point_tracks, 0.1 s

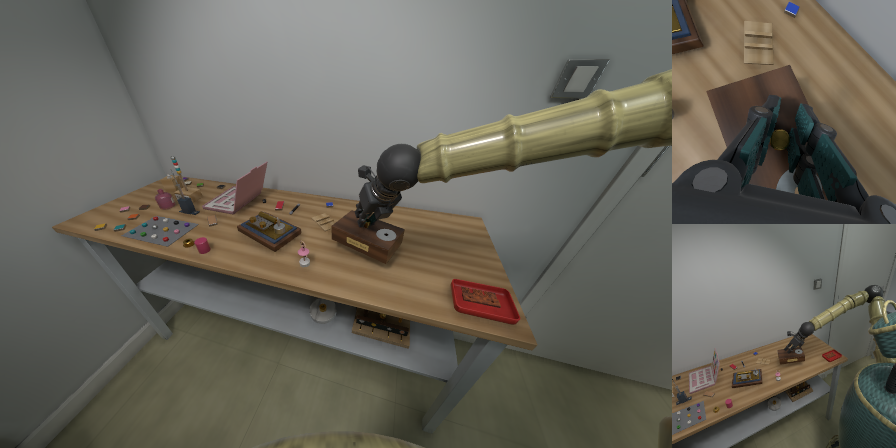R 85 -22 639, -16 37 92, 96 -16 23, 20. Head -2 35. Camera 468, 0 -82 -57
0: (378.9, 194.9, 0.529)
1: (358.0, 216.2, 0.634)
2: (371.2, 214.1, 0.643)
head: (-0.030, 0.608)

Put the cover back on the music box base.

0: (371.6, 177.7, 0.513)
1: (352.9, 202.3, 0.619)
2: (363.6, 200.7, 0.626)
